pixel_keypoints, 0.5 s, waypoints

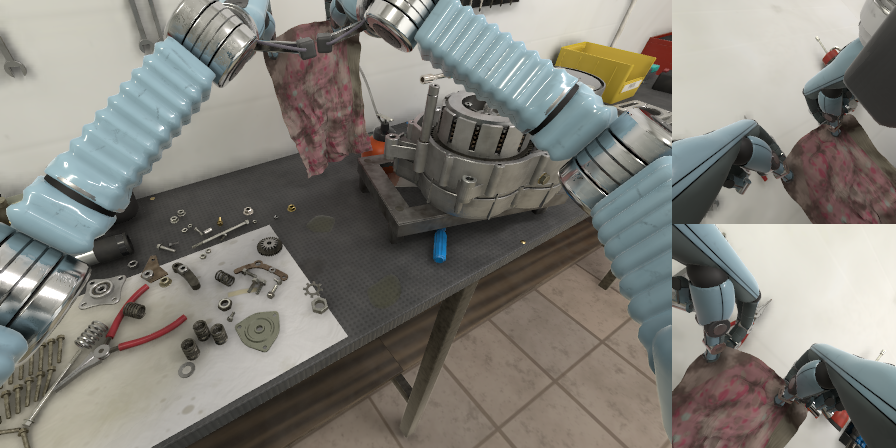R -2 -335 601, -10 28 95, -29 -92 25, 0, tips 17 83 125, 18 95 128, 6 70 80, -10 65 58, -22 62 51. L -106 -291 570, 11 27 96, 10 95 -28, 0, tips 17 -83 125, 18 -98 128, 5 -100 121, -11 -153 122, -21 -61 53. Head -19 41. Camera 1356, 0 -75 -66

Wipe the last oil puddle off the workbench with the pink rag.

R506124500t501519491i505476490m501499497r500500500l501500500 L409139500t502481491i505525490m501490503r500500500l500500500
